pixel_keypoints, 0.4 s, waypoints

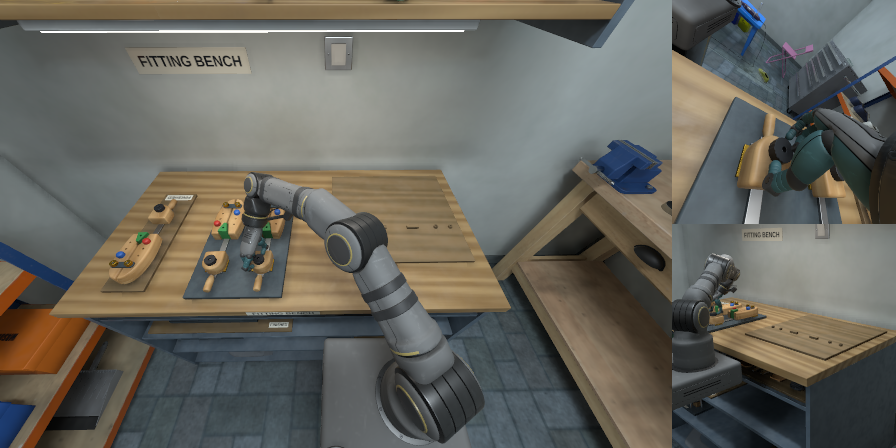R -221 105 658, 0 65 76, -40 70 -60, 22, tips 14 15 91, 13 64 91, 5 37 62. Base. Head 0 49. Camera 624, 0 -65 -76

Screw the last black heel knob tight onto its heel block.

R410515501425547497418561505t500501500i501492500m500500500 B500500500
